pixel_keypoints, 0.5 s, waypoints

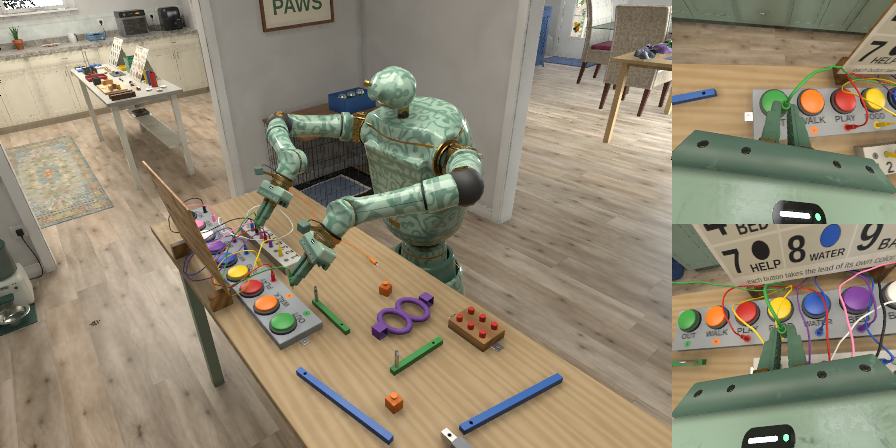R -235 -9 1381, -48 88 -4, -66 -34 67, 11. L -104 136 1132, -60 78 17, -35 -45 82, 11. Base. Camera 836, -6 -86 -50

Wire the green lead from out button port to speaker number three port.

R461462541445512546442509541 L498555537469601538471608546 B500499500
